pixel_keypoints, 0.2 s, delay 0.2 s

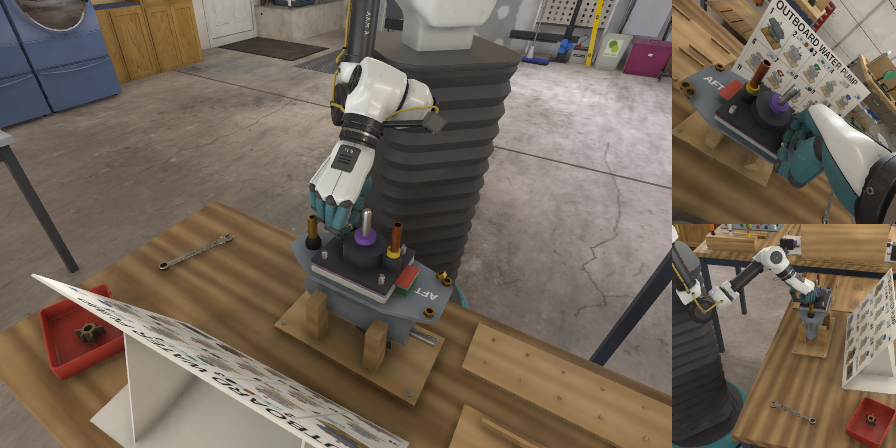R 18 13 592, -1 80 61, -48 53 -70, 2, tips 18 33 106, 18 58 108, 6 43 73, -9 40 65, -21 39 59. Base. Camera 562, 1 -79 -61

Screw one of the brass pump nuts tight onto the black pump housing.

R514410503516508494507512512t502517492i503484491m500500496r500500496l501500497
